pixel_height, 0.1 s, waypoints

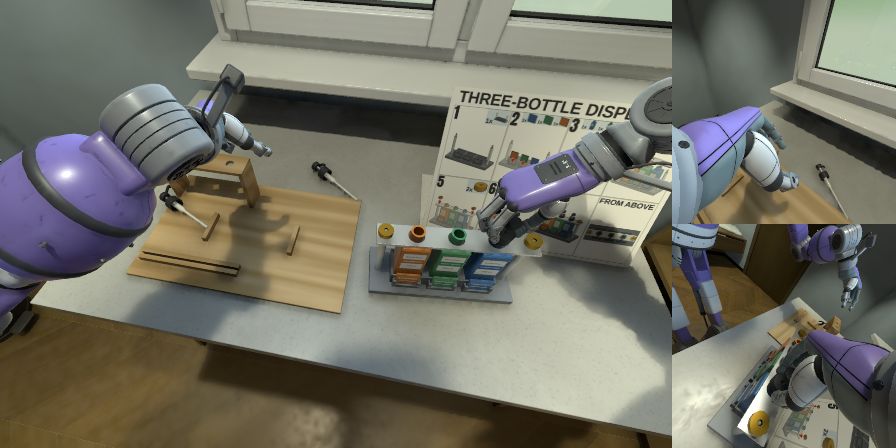R 268 403 275, 0 100 -1, -100 0 -3, 25, tips 15 27 124, 24 66 126, 6 67 125, -10 41 58. L -133 328 400, 47 78 42, 67 0 -75, 26, tips 15 -18 125, 15 -75 125, 6 -43 74, -10 -40 66. Base. Head 3 54. Camera 572, 0 81 58, 100 0 0

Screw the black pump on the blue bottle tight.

R506230170500554500486t501515496i499493498m500493498r500501498 L252140244500500500501t500500500i500501500m500499499r500500500 B500500500 E500499
